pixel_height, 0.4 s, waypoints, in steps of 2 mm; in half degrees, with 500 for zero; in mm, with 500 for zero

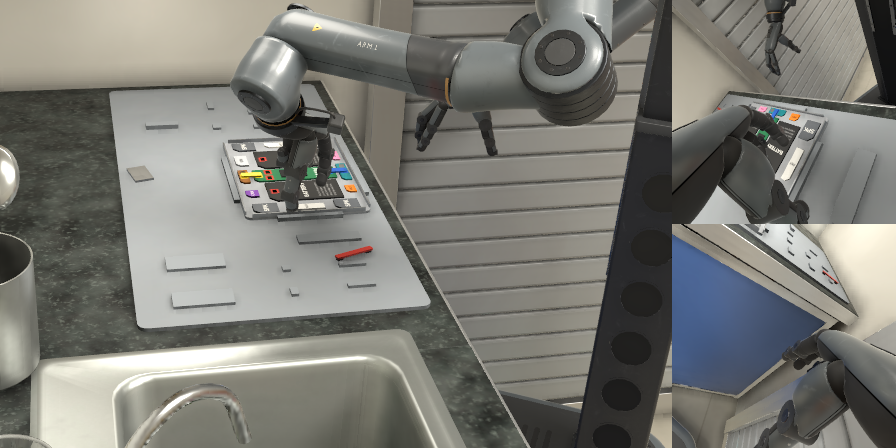R 244 779 1733, 0 100 0, -99 0 16, 96, tips 17 -13 122, 29 106 123, 6 107 125, -18 107 121. L -10 676 1337, -1 100 2, -33 1 -94, 44, tips 17 -5 121, 27 -88 122, 6 -44 75, -13 -41 66. Camera 1546, 2 48 88, 100 -5 0

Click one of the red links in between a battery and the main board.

R456144384t500500500i500500500m500500500r500500500 L339216433498548499501t500500500i500500500m500500500r500500500
